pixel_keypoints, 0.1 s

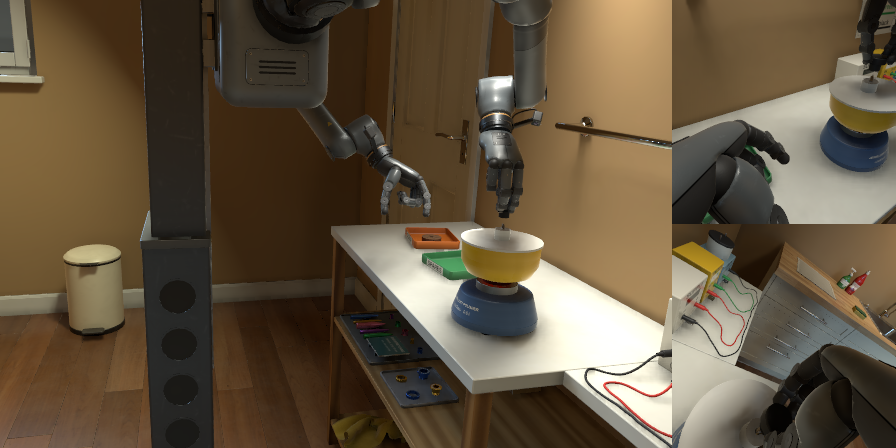R 322 -42 1159, -3 97 26, -5 26 -97, 24, tips 17 25 123, 25 67 125, 6 64 125, -14 43 56. L 159 -31 1393, -6 95 -31, -99 -9 -8, 53, tips 17 1 124, 28 -93 125, 6 -44 75, -13 -40 67. Base. Camera 1248, 3 -97 -25

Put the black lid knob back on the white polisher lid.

R673372501665464494668469506t503525493i499487496m500486495r500500500 L569407500t500500500i501500500m500500499r500500500 B500500500
